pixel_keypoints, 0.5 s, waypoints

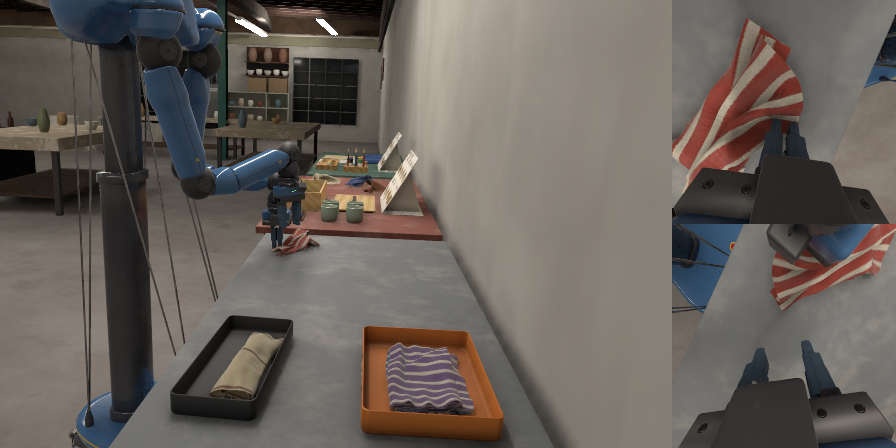R -150 -5 1873, 0 97 25, 74 -17 65, 44. L -207 73 2030, -1 98 22, -100 -3 8, 9. Base. Camera 1342, 4 -97 -22

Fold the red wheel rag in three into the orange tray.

R452442500 L436476500431526501444526500 B500500500
